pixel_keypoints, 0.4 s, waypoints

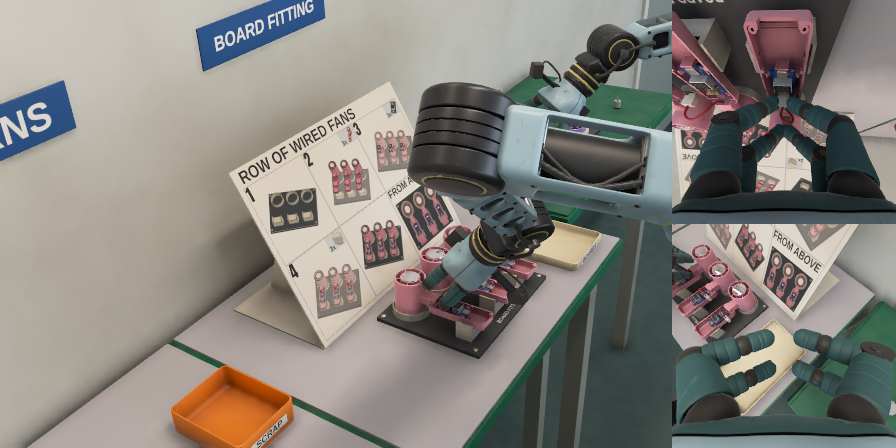R 322 -138 1352, -64 72 28, -17 -49 85, 16, tips 19 -16 109, 19 16 109, -19 16 109, -19 -16 109. L 157 100 1170, -37 49 79, -63 49 -61, 4, tips 18 9 128, 19 -11 130, -19 -4 131, -19 5 131. Base. Camera 752, -8 -86 -50

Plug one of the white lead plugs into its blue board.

R730304500684387502677377498t500500500i500500500m500500500r500500500 L643553505599612506605601503t500468477i500547456m500546449r500454449 B500500500
